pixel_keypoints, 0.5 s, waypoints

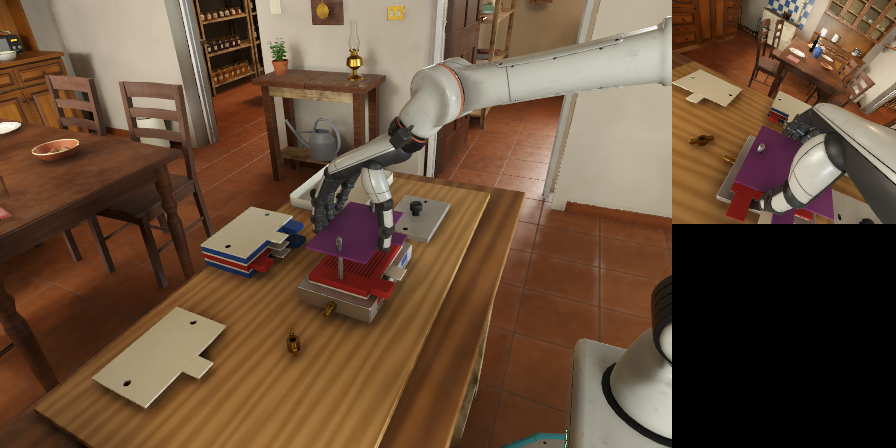R 28 15 786, -4 92 39, -84 -24 48, 116, tips 22 -1 177, 30 136 179, 6 137 178, -18 139 173, -39 134 152. Base. Camera 566, -5 -85 -52

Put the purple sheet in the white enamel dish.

R518407492543515496487491488t500516501i500494501m500494500r500497500l500501500 B500500500
